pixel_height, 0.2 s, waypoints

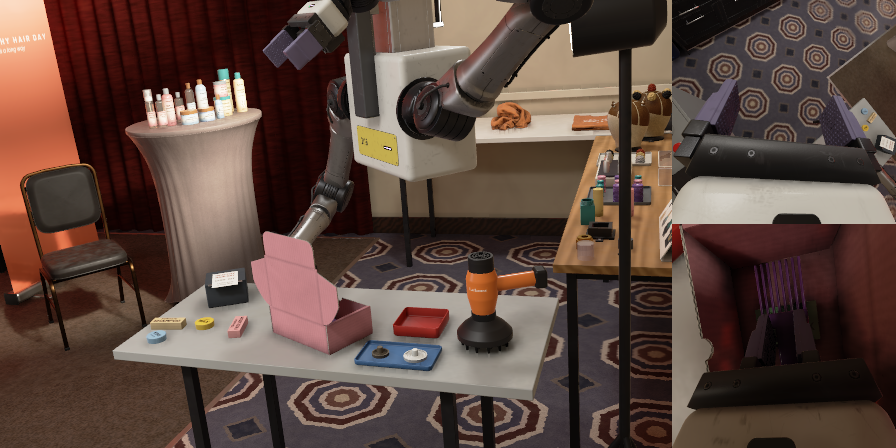R -124 775 1806, 45 74 -50, -74 0 -68, 23. L -91 78 1250, -75 57 -33, -40 0 92, 94. Base. Camera 830, -3 28 96, 99 11 0

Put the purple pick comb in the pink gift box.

R320319038500500500512 L284054753 B500500500
